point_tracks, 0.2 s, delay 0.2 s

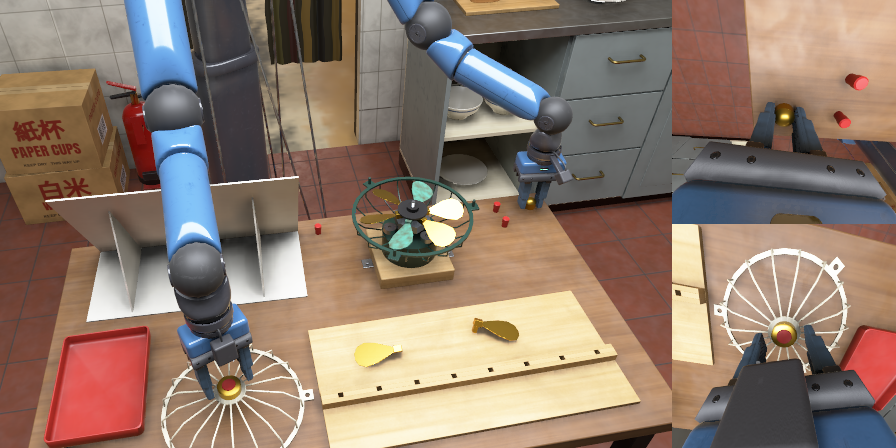R -172 245 959, 8 82 57, -85 35 -38, 56. L 440 -52 1377, 1 75 67, -100 5 -4, 27. Base. Camera 901, -1 -75 -67
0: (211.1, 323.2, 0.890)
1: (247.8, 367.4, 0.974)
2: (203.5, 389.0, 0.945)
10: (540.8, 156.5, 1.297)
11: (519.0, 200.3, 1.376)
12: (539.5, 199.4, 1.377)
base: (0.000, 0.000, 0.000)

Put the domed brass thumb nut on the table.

0: (210.9, 323.2, 0.890)
1: (247.6, 367.4, 0.973)
2: (203.4, 389.0, 0.945)
10: (540.1, 157.6, 1.298)
11: (515.7, 201.5, 1.377)
12: (541.9, 200.3, 1.379)
